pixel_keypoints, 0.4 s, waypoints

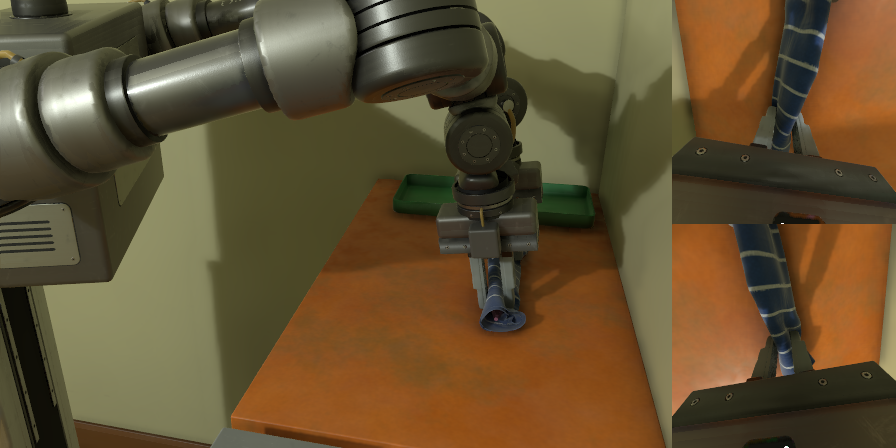R 197 89 802, 20 90 39, 93 -5 -35, 19. L 238 37 920, 17 94 29, -93 6 35, 23. Base. Camera 1283, -2 -92 -40

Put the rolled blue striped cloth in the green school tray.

R647475501644608499672607501 L659415500654539499681537501 B500500500
